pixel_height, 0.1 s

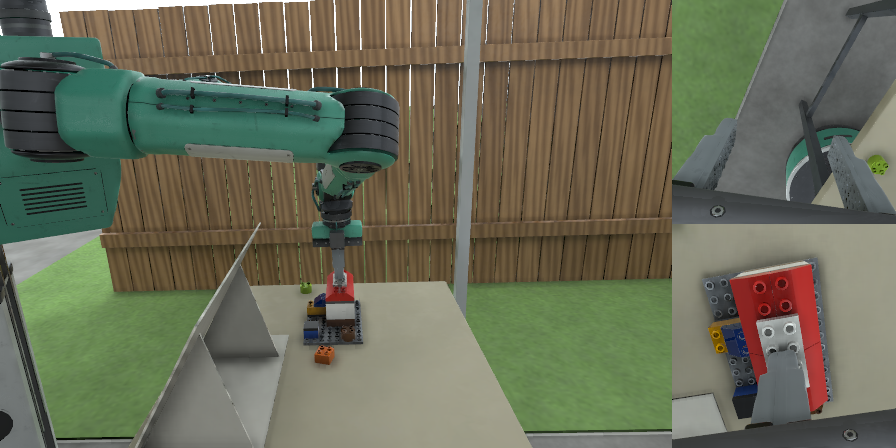R -7 409 961, 1 100 0, 100 -1 -1, 0. L -20 310 1334, 0 100 0, 24 0 -97, 73. Base. Camera 521, -1 29 96, 100 4 0

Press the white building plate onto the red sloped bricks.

R338269119500500500501 L332194211 B500500500
